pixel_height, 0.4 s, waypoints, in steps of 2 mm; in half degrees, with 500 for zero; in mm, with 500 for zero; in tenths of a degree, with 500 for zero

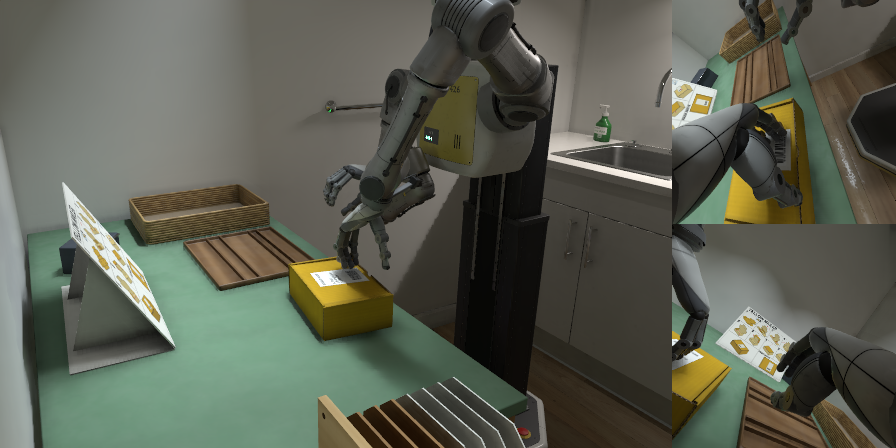R 6 415 1351, -60 77 -23, -71 -64 -28, 31, tips 15 27 134, 25 74 136, 7 75 135, -11 75 131. L 73 484 1147, 17 97 -16, 72 -23 -66, 84, tips 10 -1 134, 25 -101 136, 9 -101 137, -11 -102 132. Base. Camera 1396, 0 33 95, 100 0 0

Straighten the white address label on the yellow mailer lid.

R340201494499500501533t497482500i500517500m500517500r500518500 L376254477500500499514t499507500i500493500m499492500r500493500 B500500500
